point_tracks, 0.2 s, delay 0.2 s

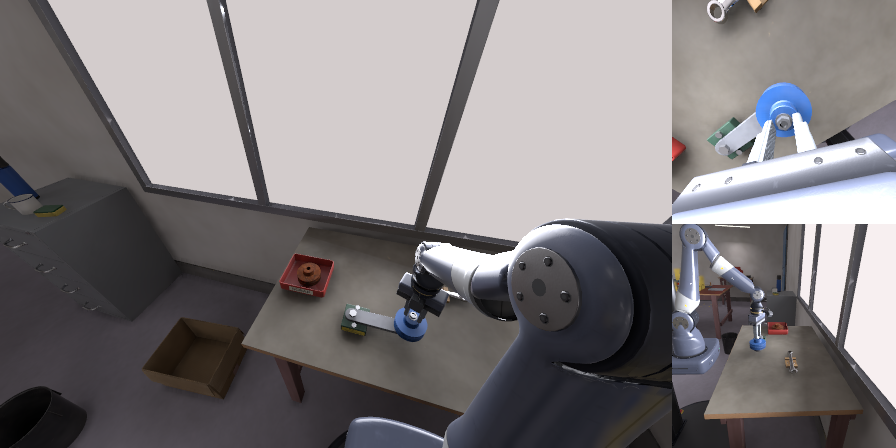R 217 252 625, 0 79 61, 81 36 -47, 27. Base. Camera 706, 0 -78 -62
0: (423.0, 286.8, 0.551)
1: (404.7, 308.7, 0.636)
2: (421.1, 317.9, 0.614)
base: (0.000, 0.000, 0.000)

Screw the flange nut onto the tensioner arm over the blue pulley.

0: (423.2, 287.1, 0.550)
1: (409.4, 311.2, 0.630)
2: (416.3, 315.2, 0.620)
